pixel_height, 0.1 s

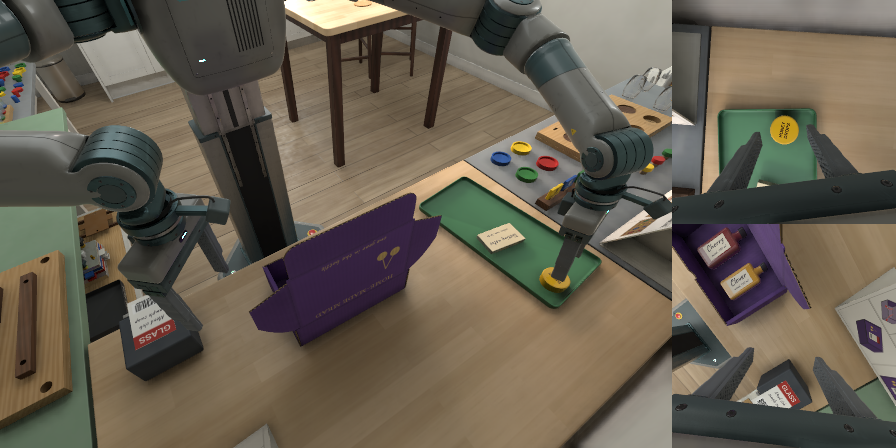R -234 466 272, 1 100 0, -17 0 -98, 95. L 458 593 398, 12 98 -12, -71 0 -70, 72. Base. Camera 674, -4 75 66, 100 5 0

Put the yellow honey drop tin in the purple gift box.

R206292208 L563266065500500500500 B500500500
